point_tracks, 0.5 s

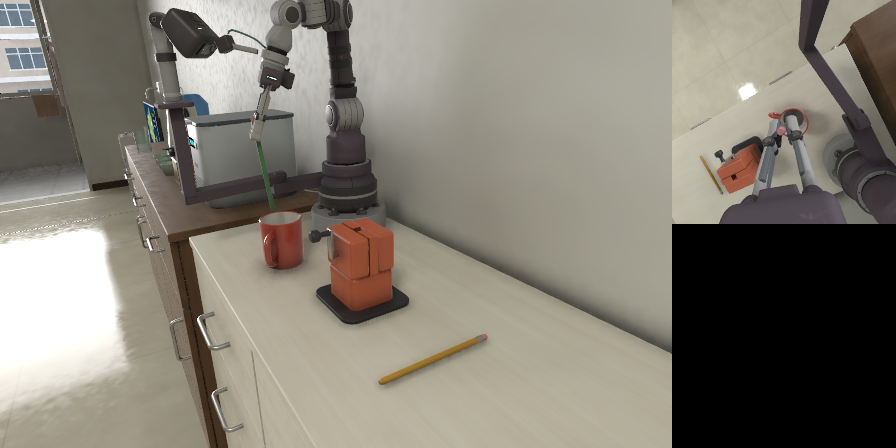R -136 -161 737, -30 92 25, -25 -33 91, 7. Camera 357, -5 -94 -35
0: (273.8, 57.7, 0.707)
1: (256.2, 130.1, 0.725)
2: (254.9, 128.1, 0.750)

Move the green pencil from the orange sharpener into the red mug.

0: (275.1, 93.2, 0.726)
1: (257.7, 162.6, 0.747)
2: (256.7, 160.3, 0.766)
